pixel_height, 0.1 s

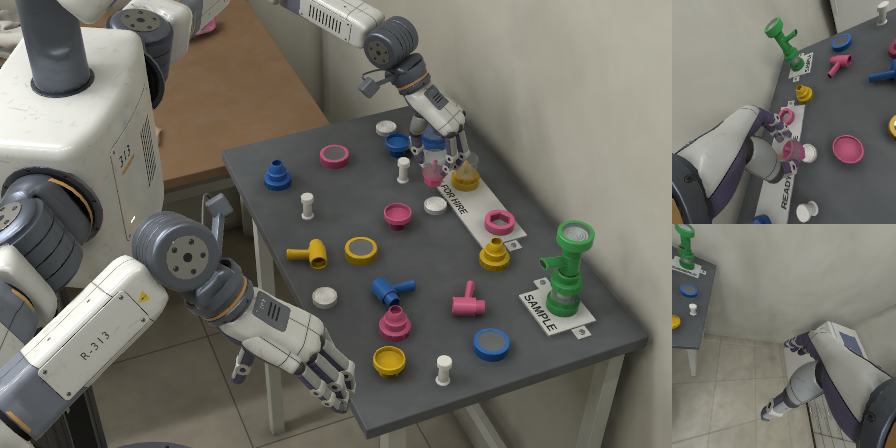R -58 867 732, 0 100 0, 99 0 -14, 96, tips 15 -12 123, 21 106 124, 4 106 125, -13 107 122, -28 104 102. L 161 1084 1402, 0 100 -1, -84 0 55, 35, tips 16 -20 124, 24 -69 126, 7 -71 125, -10 -42 56, -22 -42 51. Base. Camera 1186, -1 66 75, 100 1 0

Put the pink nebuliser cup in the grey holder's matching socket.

R290379319500500500500 L467169104500482500486t501485497i498508498m500508497r500498499l500500500 B500500500
